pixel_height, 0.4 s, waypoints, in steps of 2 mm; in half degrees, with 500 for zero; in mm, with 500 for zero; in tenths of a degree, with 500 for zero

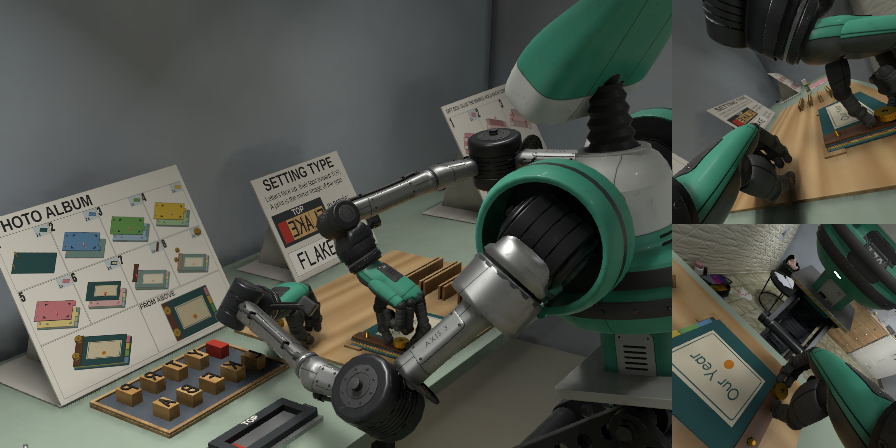R 106 703 1564, 1 100 -1, 90 -1 -43, 25, tips 15 27 124, 23 67 125, 6 67 125, -10 40 66, -21 39 59. L -42 716 1623, 32 86 39, -27 48 -83, 12, tips 15 -34 124, 21 -61 126, 4 -61 125, -12 -61 122, -28 -64 109. Base. Camera 1522, 0 31 95, 100 0 0

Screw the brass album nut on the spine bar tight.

R398337409500501500478t501518495i499488497m500491496r500500497l500500498 L311335398499500500517t497517503i500500500m500500500l500500500 B500500500
